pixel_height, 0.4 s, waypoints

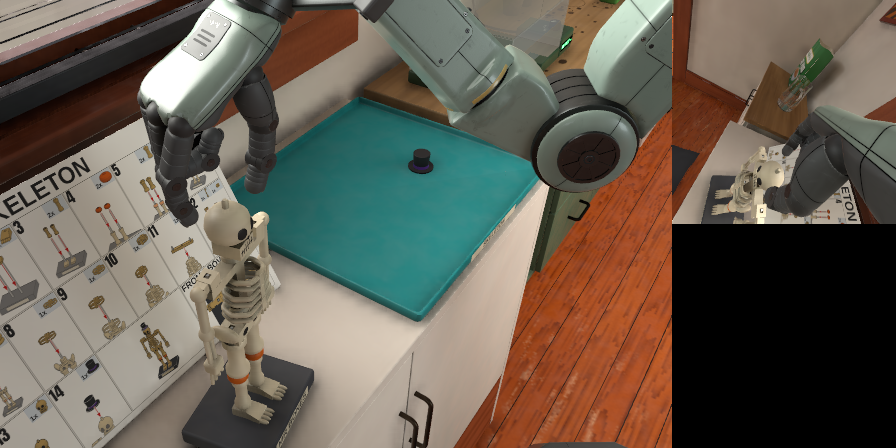R -105 367 500, 0 100 0, -76 0 -65, 34, tips 19 20 149, 20 92 150, 8 53 89, -13 48 80. Camera 694, 0 63 78, 100 0 0

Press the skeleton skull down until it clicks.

R224214302500500500499t500499500i500500500m500500500r500500499
